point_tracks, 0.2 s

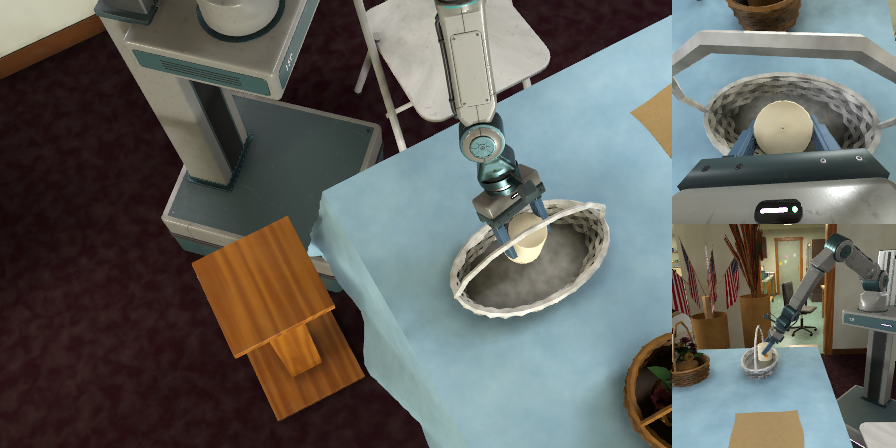R 331 24 1370, 45 74 50, -79 59 -17, 67. Camera 1390, -9 -39 -92
0: (502.6, 183.9, 1.310)
1: (544.8, 222.4, 1.377)
2: (507.3, 252.0, 1.362)

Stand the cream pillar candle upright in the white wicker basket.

0: (501.9, 190.8, 1.328)
1: (541.5, 230.2, 1.394)
2: (508.8, 256.1, 1.381)
